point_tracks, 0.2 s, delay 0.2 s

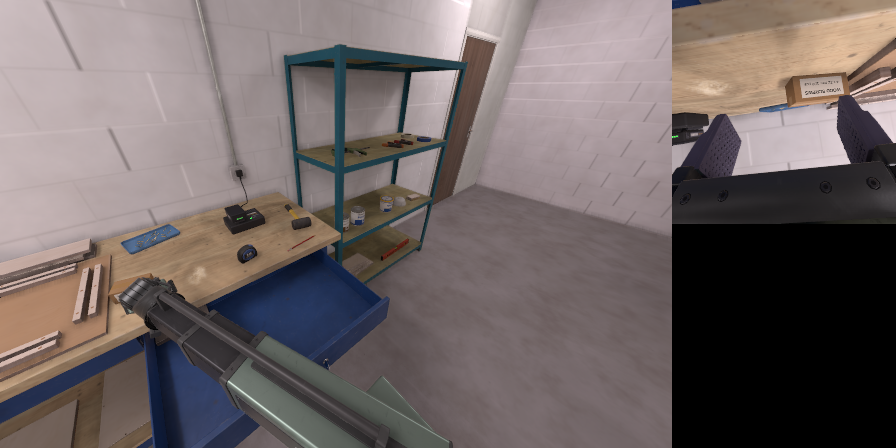R -570 226 697, -51 29 81, -72 36 -59, 94. Base. Camera 1543, 0 -85 -52
0: (145.5, 294.3, 0.601)
1: (173.0, 286.1, 0.731)
2: (128.8, 306.2, 0.664)
base: (0.000, 0.000, 0.000)

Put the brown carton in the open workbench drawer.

0: (141.2, 281.8, 0.638)
1: (156.8, 278.1, 0.759)
2: (115.9, 302.2, 0.674)
